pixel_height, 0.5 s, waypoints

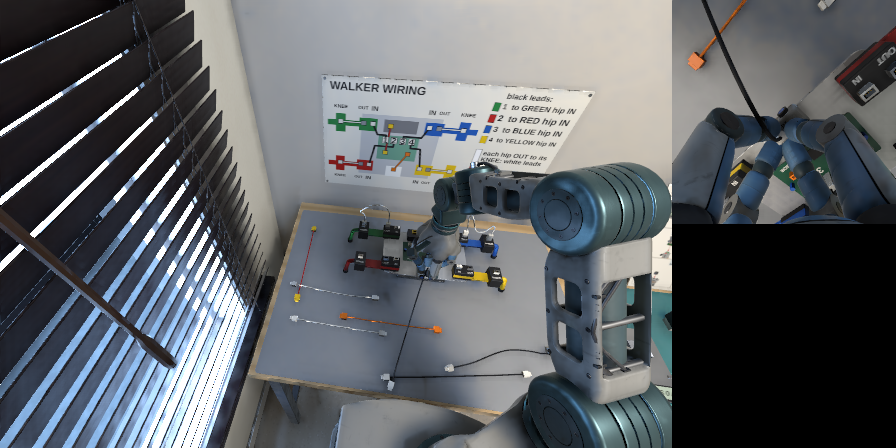R 245 697 472, 0 100 0, 14 0 99, 9, tips 0 -18 158, 14 0 160, 0 10 157, -13 0 159. Base. Camera 806, 0 75 66, 100 0 0

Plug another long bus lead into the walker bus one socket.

R427264107501500500508t500500500i486500493m500507502r513500494
